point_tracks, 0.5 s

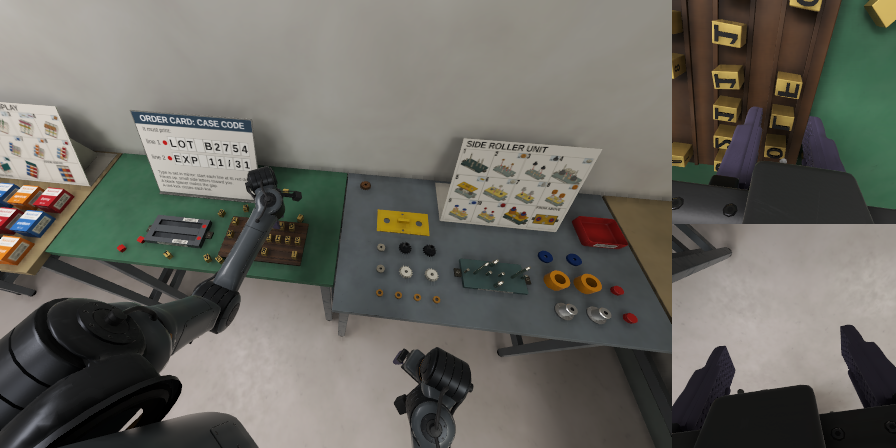R 202 384 638, 0 52 85, 74 57 -35, 94. L -207 -14 882, 0 52 85, 13 -85 52, 37. Base. Head 42 59. Camera 1666, 0 -52 -85
0: (429.1, 372.9, 0.535)
1: (395.5, 356.5, 0.657)
2: (433.6, 391.4, 0.618)
10: (268.7, 198.6, 0.780)
11: (278.5, 212.5, 0.897)
12: (274.5, 226.1, 0.867)
base: (0.000, 0.000, 0.000)
head: (0.734, 1.021)

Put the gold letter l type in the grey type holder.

0: (429.1, 372.9, 0.535)
1: (395.5, 356.5, 0.658)
2: (433.6, 391.4, 0.618)
10: (270.1, 202.5, 0.797)
11: (279.3, 215.6, 0.914)
12: (275.9, 229.1, 0.884)
head: (0.731, 1.022)
